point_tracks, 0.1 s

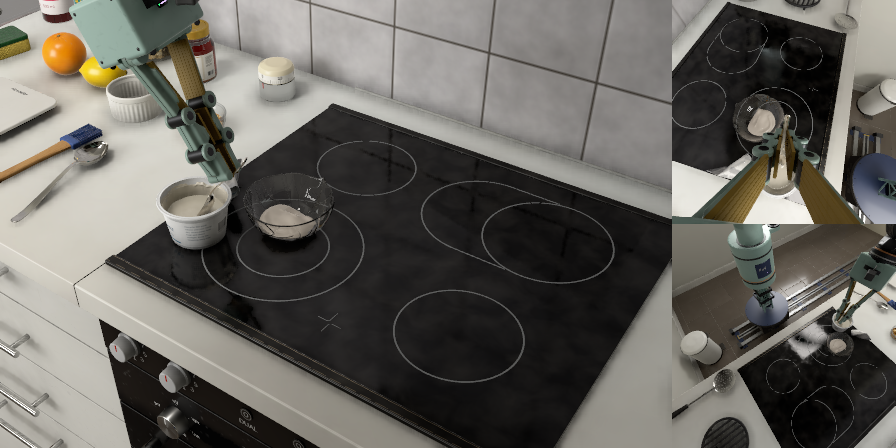R -146 -77 1048, 41 83 39, -44 55 -72, 7. Camera 1606, -1 -80 -60
0: (171.4, 74.5, 1.001)
1: (223.4, 155.6, 1.057)
2: (212.0, 166.2, 1.038)

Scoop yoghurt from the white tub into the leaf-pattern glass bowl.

0: (174.7, 91.6, 1.014)
1: (221.8, 172.5, 1.071)
2: (213.4, 180.5, 1.057)
